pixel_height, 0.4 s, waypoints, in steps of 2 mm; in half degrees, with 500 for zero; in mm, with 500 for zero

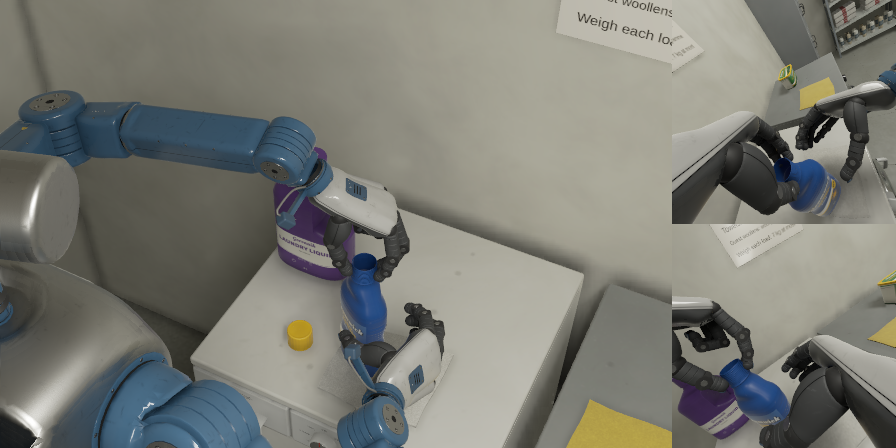R 54 1326 1066, -37 42 83, 92 0 40, 102, tips 21 5 177, 30 129 178, 6 127 178, -18 128 173, -39 127 155. L 28 1247 1132, 0 100 0, -100 0 2, 34, tips 21 -37 176, 34 -91 178, 8 -93 178, -15 -61 80, -31 -60 72. Camera 2354, -1 71 70, 100 2 0

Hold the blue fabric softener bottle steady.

R366313503500500500489t500505500i500494500m500492500r500492500l500493501 L364266553500500500485t502469490i498515495m500516494r500500500l501500500
